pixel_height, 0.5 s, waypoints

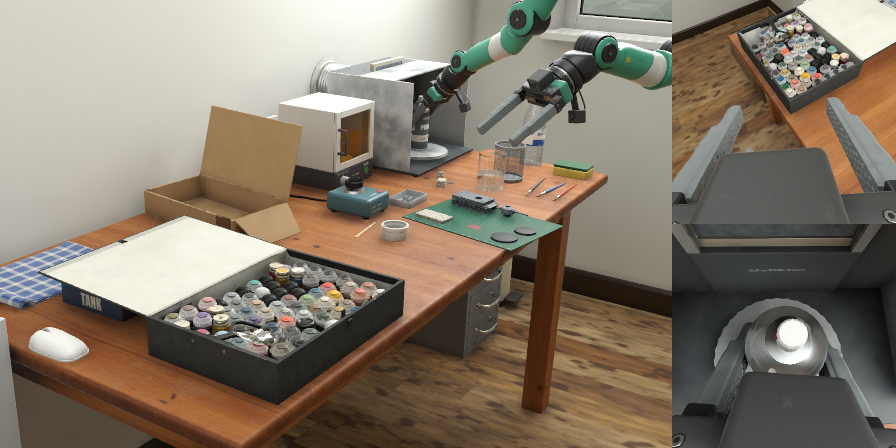R 240 580 2449, -47 79 41, 66 0 76, 52. L 294 369 1493, -74 54 -40, -47 0 88, 80. Base. Camera 686, 1 34 94, 100 -2 0

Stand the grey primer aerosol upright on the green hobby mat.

R419116128500498500490 B500500500
